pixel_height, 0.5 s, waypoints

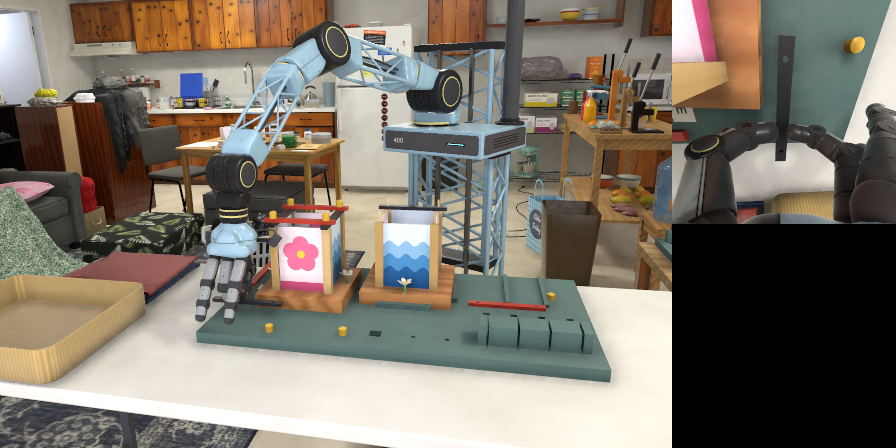R -230 490 1139, -2 100 -7, -24 -7 -97, 9, tips 0 -19 158, 30 111 168, 0 13 160, -30 113 167. Base. Camera 542, -1 27 96, 100 3 0

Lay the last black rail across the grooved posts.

R236297055500500500491t500507497i500486508m500490495r500489506 B500500500
